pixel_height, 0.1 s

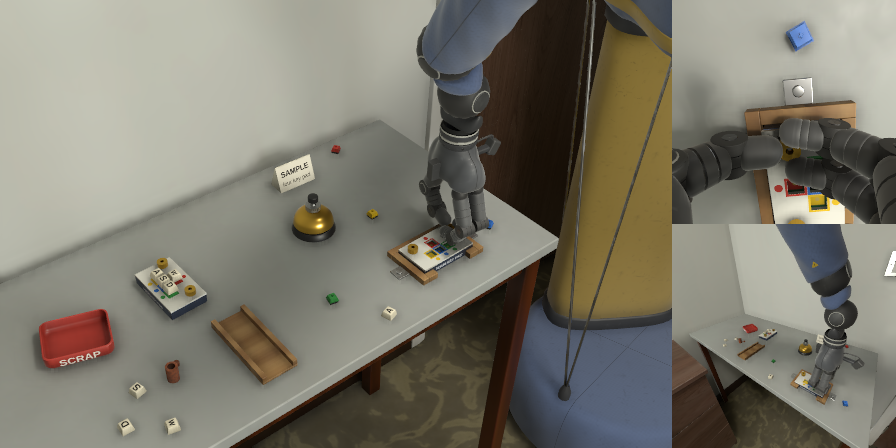R 187 895 1066, 0 100 0, 48 0 -87, 0, tips 0 -13 158, 15 6 159, -15 12 160. Camera 919, 0 64 77, 100 0 0

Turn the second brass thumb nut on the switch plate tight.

R448228024500549500500t500504498i500500499m500496498
